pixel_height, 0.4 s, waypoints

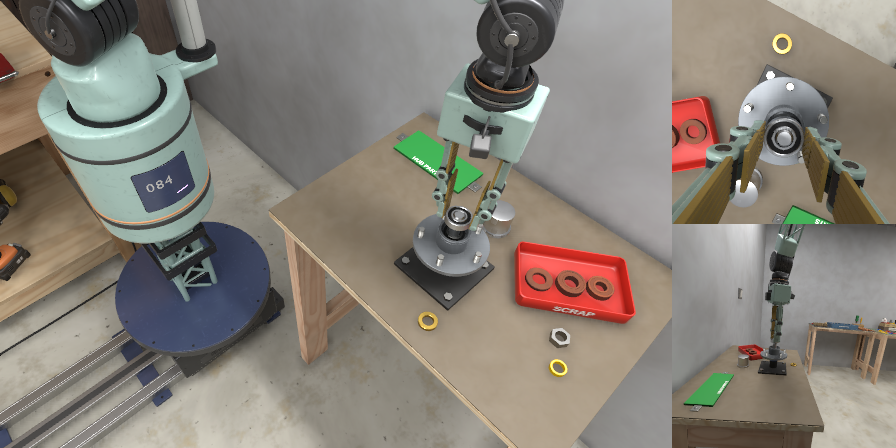R 211 628 537, 0 100 0, -87 0 50, 45. Base. Camera 805, 0 78 63, 100 0 0

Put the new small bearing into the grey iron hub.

R460209172500575500490 B500500500
